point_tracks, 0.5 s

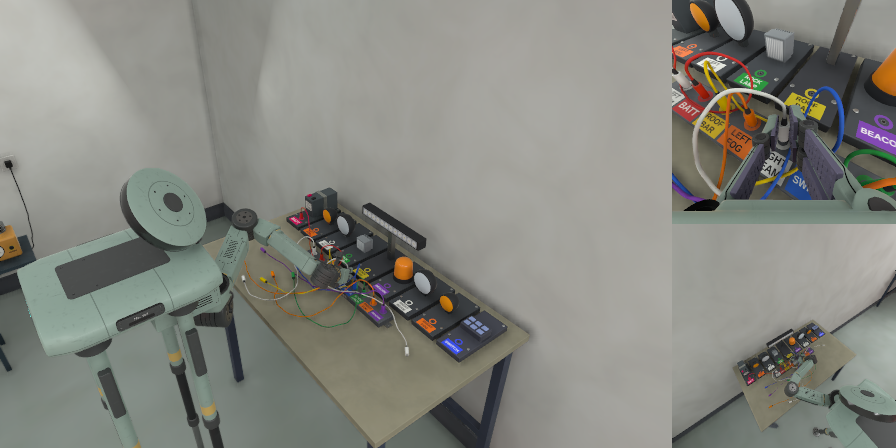R 40 189 1980, 34 4 94, 92 21 -34, 13. Base. Camera 1301, -1 -84 -55
0: (334.7, 273.2, 1.868)
1: (341.4, 270.7, 1.986)
2: (349.2, 272.7, 1.975)
base: (0.000, 0.000, 0.000)

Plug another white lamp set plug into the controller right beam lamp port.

0: (333.8, 274.8, 1.865)
1: (341.9, 273.3, 1.981)
2: (346.7, 274.6, 1.974)
